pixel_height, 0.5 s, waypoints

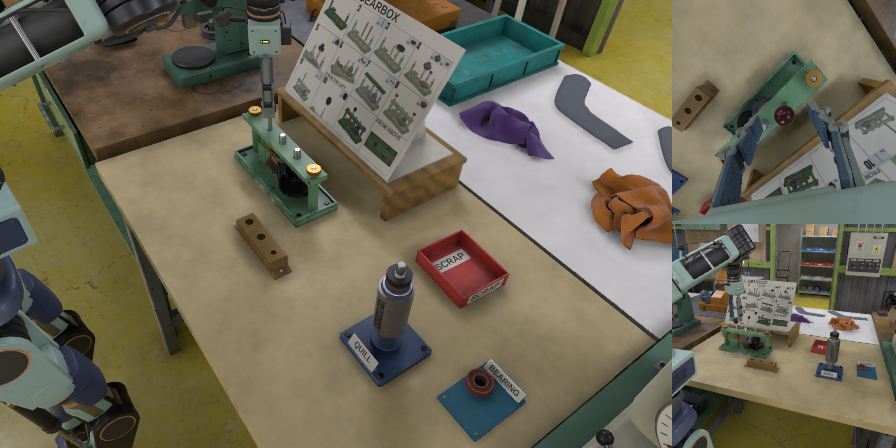R -114 629 995, 0 100 0, -9 0 100, 70. Base. Camera 826, 3 71 70, 100 -5 0

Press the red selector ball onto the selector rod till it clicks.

R254069273500500500500 B500500500
